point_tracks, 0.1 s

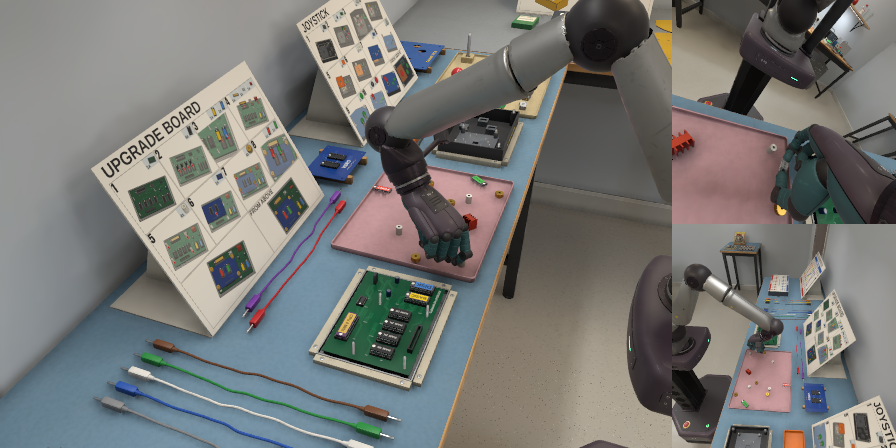R 177 61 1083, 3 82 57, 68 41 -61, 7, tips 18 31 106, 18 61 108, 7 45 66, -10 41 59, -21 40 53. Base. Camera 693, -3 -82 -57
0: (445.6, 199.1, 1.014)
1: (434.3, 255.7, 1.091)
2: (446.6, 262.7, 1.075)
3: (0.018, 0.031, 0.106)
4: (0.018, 0.061, 0.108)
5: (0.007, 0.045, 0.066)
6: (-0.010, 0.041, 0.059)
7: (-0.021, 0.040, 0.053)
base: (0.000, 0.000, 0.000)

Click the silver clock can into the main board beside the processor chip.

0: (443.1, 190.8, 1.002)
1: (434.2, 249.1, 1.078)
2: (442.2, 255.1, 1.064)
3: (0.018, 0.033, 0.105)
4: (0.019, 0.057, 0.107)
6: (-0.011, 0.042, 0.058)
7: (-0.021, 0.041, 0.052)
